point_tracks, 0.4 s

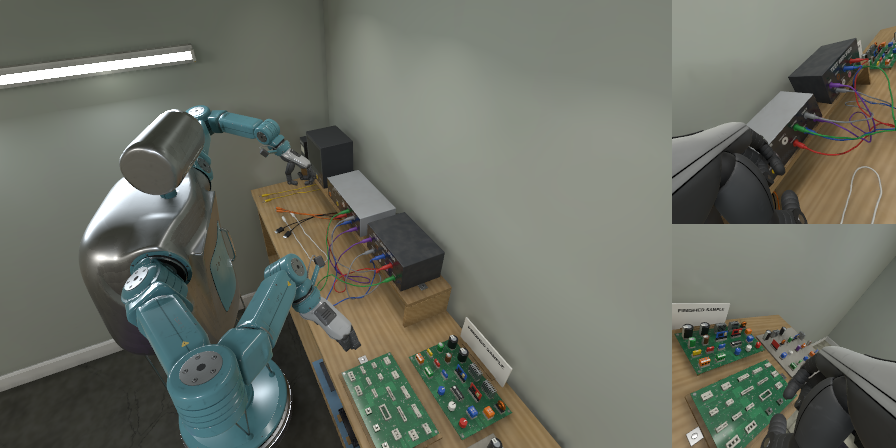R 16 269 817, 19 67 72, 70 42 -58, 11, tips 17 28 106, 18 66 108, 7 43 74. L -125 -137 1272, 3 89 45, -100 2 3, 11, tips 17 -28 106, 18 -65 108, 6 -43 74. Base. Camera 1743, -4 -78 -62
0: (331.6, 313.4, 0.731)
1: (337.0, 334.2, 0.826)
2: (346.5, 342.3, 0.808)
3: (0.017, 0.028, 0.106)
4: (0.018, 0.066, 0.108)
5: (0.007, 0.043, 0.074)
10: (298.0, 152.6, 1.219)
11: (296.3, 185.3, 1.273)
12: (304.9, 185.1, 1.272)
13: (0.017, -0.028, 0.106)
14: (0.018, -0.065, 0.108)
15: (0.006, -0.043, 0.074)
base: (0.000, 0.000, 0.000)

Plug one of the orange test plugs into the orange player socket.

0: (332.1, 314.3, 0.730)
1: (337.3, 334.8, 0.825)
2: (347.0, 343.2, 0.807)
5: (0.007, 0.043, 0.073)
10: (298.1, 152.8, 1.217)
11: (296.4, 185.4, 1.271)
12: (305.1, 185.2, 1.270)
13: (0.017, -0.027, 0.107)
15: (0.006, -0.044, 0.075)
base: (-0.005, 0.025, -0.026)
